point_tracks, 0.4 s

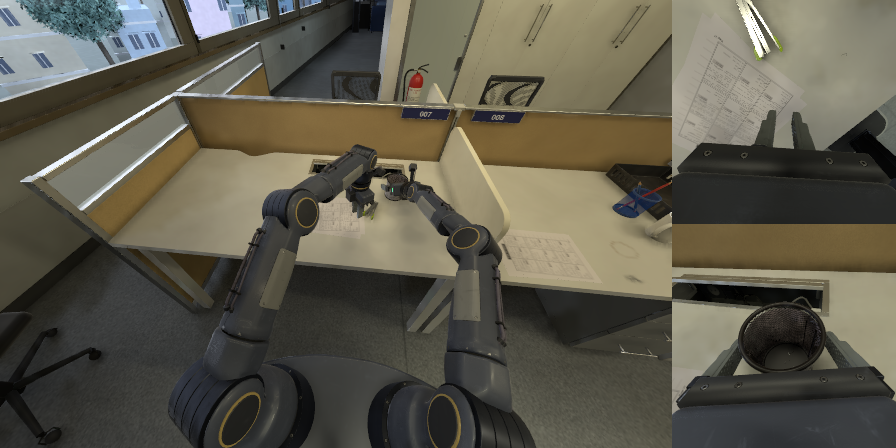R 267 -173 998, -13 -30 94, 99 -11 10, 110. L 79 -45 827, 0 67 74, 48 65 -59, 21. Camera 1436, 0 -67 -75
0: (406.6, 188.4, 0.884)
1: (380.8, 185.4, 0.991)
2: (408.9, 182.8, 1.004)
10: (358.8, 185.1, 0.738)
11: (359.4, 214.5, 0.815)
12: (353.4, 207.5, 0.839)

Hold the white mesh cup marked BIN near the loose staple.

0: (406.0, 188.3, 0.891)
1: (380.5, 185.3, 0.997)
2: (408.4, 182.7, 1.010)
